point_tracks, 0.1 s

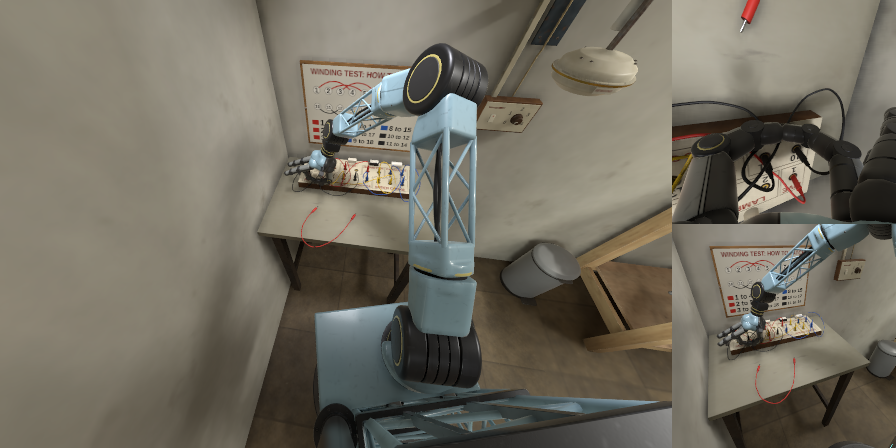R -105 -200 1052, -39 52 76, -91 -34 -23, 0, tips 0 -12 156, 30 125 156, 0 5 157, -30 127 155. Base. Camera 787, 0 -59 -81
0: (321.4, 161.9, 0.961)
1: (314.7, 181.2, 1.054)
2: (310.7, 179.6, 1.050)
3: (0.000, -0.012, 0.156)
4: (0.030, 0.125, 0.156)
5: (0.000, 0.005, 0.157)
6: (-0.030, 0.127, 0.155)
base: (0.000, 0.000, 0.000)

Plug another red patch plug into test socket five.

3: (0.000, -0.002, 0.149)
4: (0.030, 0.126, 0.155)
5: (0.000, -0.013, 0.145)
